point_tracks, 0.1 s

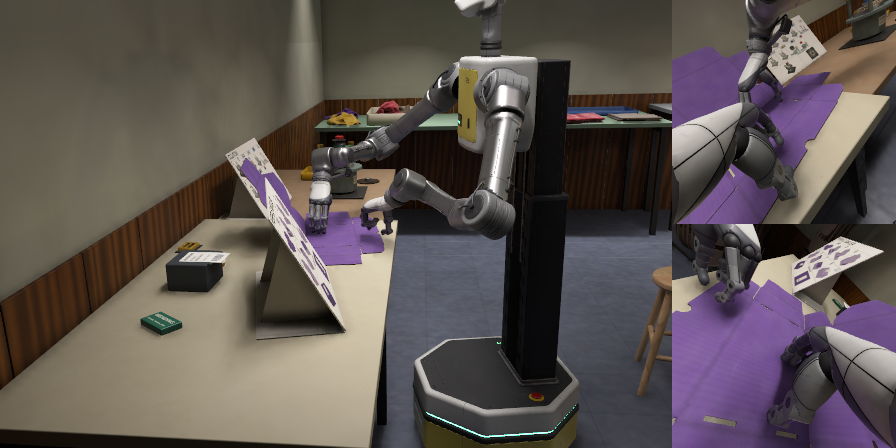R -40 6 2113, 2 96 27, -17 27 -95, 75, tips 11 6 134, 25 97 135, 6 97 135, -11 98 131. L 128 23 2021, 0 86 50, 85 27 -46, 21, tips 15 -25 122, 17 -77 124, 6 -47 80, -11 -44 72. Base. Camera 1385, -3 -96 -28
0: (322.2, 189.6, 2.081)
1: (325.6, 221.0, 2.158)
2: (320.3, 228.7, 2.068)
3: (0.011, 0.006, 0.134)
4: (0.025, 0.097, 0.135)
5: (0.006, 0.097, 0.135)
6: (-0.011, 0.098, 0.131)
10: (376.7, 196.9, 1.960)
11: (380.9, 232.0, 2.011)
12: (369.7, 228.5, 2.030)
13: (0.015, -0.025, 0.122)
14: (0.017, -0.077, 0.124)
15: (0.006, -0.047, 0.080)
16: (-0.011, -0.044, 0.072)
base: (0.000, 0.000, 0.000)

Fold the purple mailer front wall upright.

0: (322.2, 193.1, 2.084)
1: (326.1, 224.1, 2.163)
2: (320.8, 232.4, 2.071)
3: (0.011, 0.008, 0.134)
5: (0.006, 0.105, 0.137)
10: (379.3, 201.3, 1.949)
11: (383.6, 236.5, 2.000)
12: (372.3, 232.9, 2.019)
13: (0.016, -0.025, 0.122)
14: (0.017, -0.077, 0.123)
15: (0.006, -0.047, 0.081)
16: (-0.011, -0.044, 0.071)
